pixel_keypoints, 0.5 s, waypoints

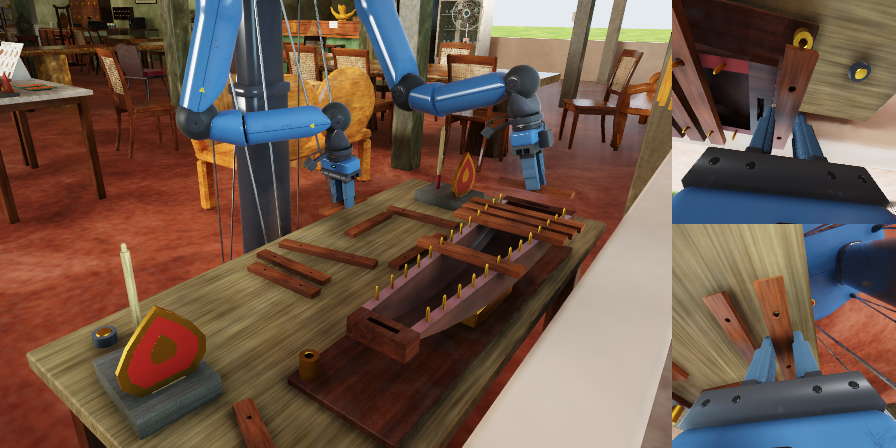R 21 -61 1268, 10 86 49, -72 -28 63, 27. L 452 -94 1096, 22 95 20, 64 -30 71, 27. Base. Camera 503, 1 -92 -40

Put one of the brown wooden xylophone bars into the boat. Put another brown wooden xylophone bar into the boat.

R500374454507443459503441448 L681351376691437371688441387 B500499500
